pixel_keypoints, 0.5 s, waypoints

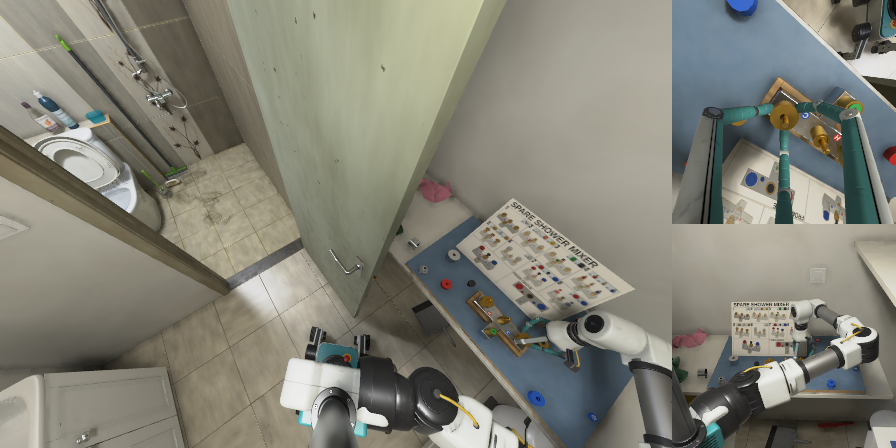R 672 410 795, 1 51 86, -64 -66 40, 36, tips 0 -24 198, 21 13 199, -21 12 199. Base. Camera 1831, -1 -51 -86

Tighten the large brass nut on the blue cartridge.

R714666499690680501682661498t500524492i464481484m535482485 B500501500
